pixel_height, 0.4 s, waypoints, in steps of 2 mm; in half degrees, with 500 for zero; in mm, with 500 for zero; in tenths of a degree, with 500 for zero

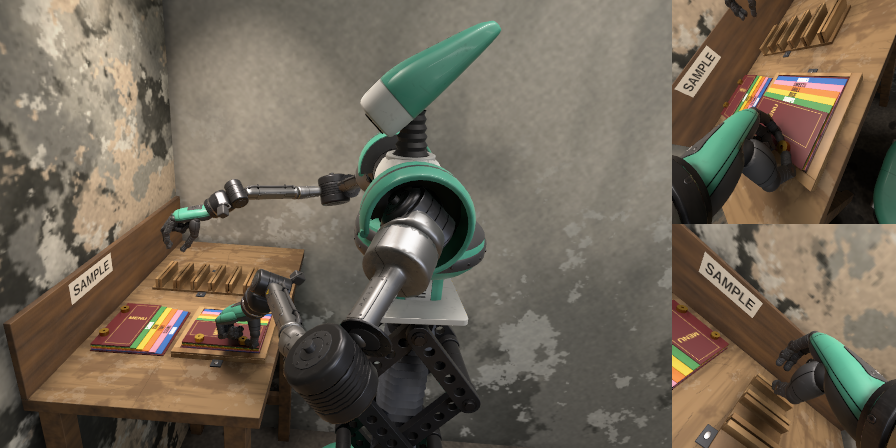R -414 501 1108, -34 94 -5, -93 -34 -13, 21, tips 15 29 125, 24 65 125, 6 65 125, -10 40 66, -21 39 60. L -176 612 827, 0 100 -1, 80 -1 -60, 6, tips 18 -32 106, 18 -62 107, 7 -44 71, -10 -40 63, -21 -40 56. Base. Camera 1500, 2 35 94, 100 -6 0

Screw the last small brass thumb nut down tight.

R176244499500500500501t500500500i500500500m500500500r500500500l500500500 L241344443500580500494t501484492i503515492m500500496r500500496l500500497 B500500500
